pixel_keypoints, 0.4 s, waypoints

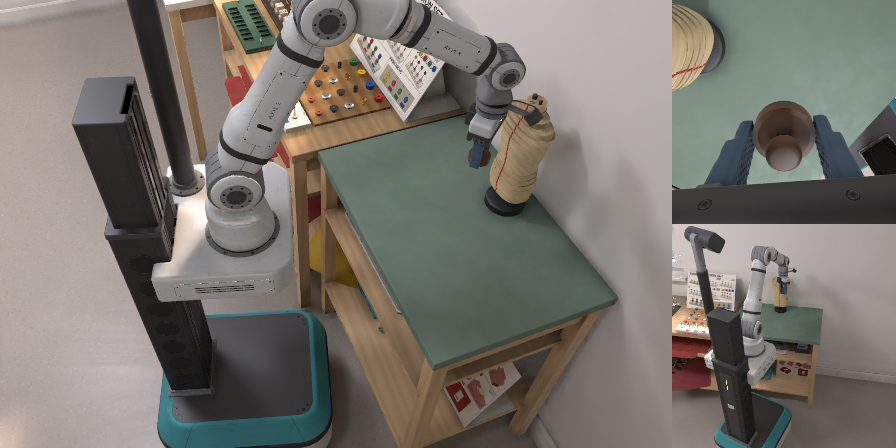R 312 -150 1320, -1 66 75, -50 65 -57, 47. Base. Camera 1156, 1 -65 -76

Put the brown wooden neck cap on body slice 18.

R702235474690298474684320478 B500500500
